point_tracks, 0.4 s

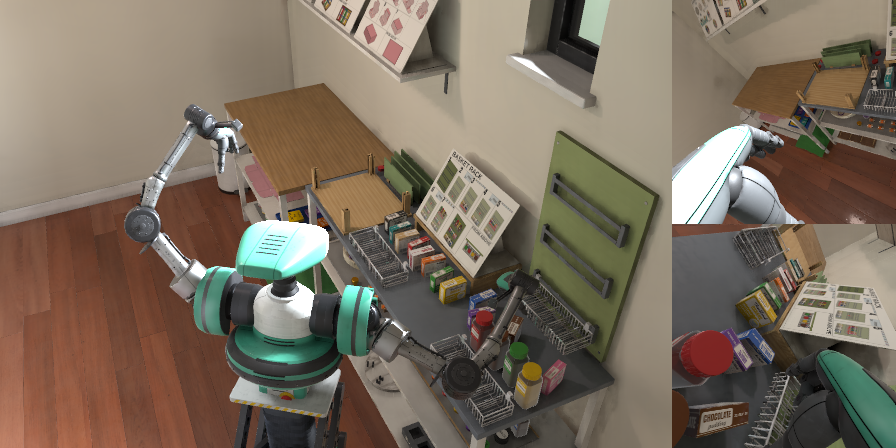R 548 233 1927, 41 62 67, -39 -54 75, 68, tips 15 -11 123, 15 102 125, 6 43 75, -10 40 69, -21 38 61. L -330 -197 1902, 4 80 60, -23 59 -77, 96, tips 15 12 123, 21 -106 124, 4 -106 125, -13 -107 122, -28 -104 102. Base. Camera 1543, -4 -80 -60
0: (503.0, 276.5, 1.847)
1: (520.6, 307.6, 1.894)
2: (503.5, 289.5, 1.960)
3: (0.015, -0.011, 0.123)
4: (0.015, 0.102, 0.125)
5: (0.006, 0.043, 0.075)
6: (-0.010, 0.040, 0.069)
7: (-0.021, 0.038, 0.061)
10: (221.0, 123.3, 1.830)
11: (219.9, 168.4, 1.857)
12: (233.6, 149.0, 1.947)
13: (0.015, 0.012, 0.123)
14: (0.021, -0.106, 0.124)
15: (0.004, -0.106, 0.125)
16: (-0.013, -0.107, 0.122)
17: (-0.028, -0.104, 0.102)
base: (0.000, 0.000, 0.000)

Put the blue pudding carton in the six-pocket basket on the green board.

0: (502.6, 267.8, 1.895)
1: (508.7, 300.4, 1.949)
2: (497.4, 288.6, 1.993)
3: (0.015, 0.011, 0.124)
4: (0.015, 0.084, 0.125)
6: (-0.010, 0.041, 0.066)
7: (-0.021, 0.039, 0.059)
10: (221.1, 123.3, 1.830)
11: (219.9, 168.4, 1.857)
12: (233.6, 149.0, 1.947)
